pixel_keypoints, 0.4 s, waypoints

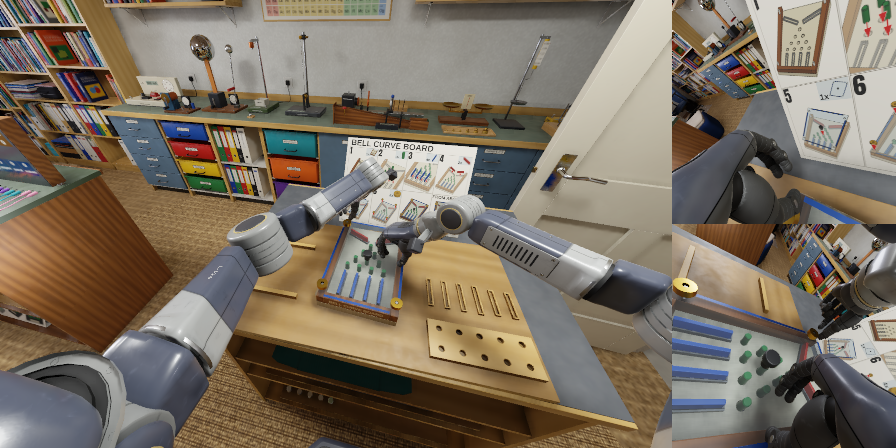R 155 93 643, 0 76 64, -69 -47 56, 35, tips 15 22 124, 24 71 125, 7 72 125, -10 40 66, -22 39 59. L 37 -28 776, 0 76 65, 52 56 -65, 24, tips 20 -34 122, 23 -73 125, 6 -73 125, -10 -41 66, -21 -39 60. Base. Camera 563, 0 -76 -65

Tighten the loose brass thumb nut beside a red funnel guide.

R561503513564562504546544513t500499500i501510502m500504502r500500499l500500501 L505444473510498467499484482t499519503i500500501m500500500r500500500l500500500 B500500499
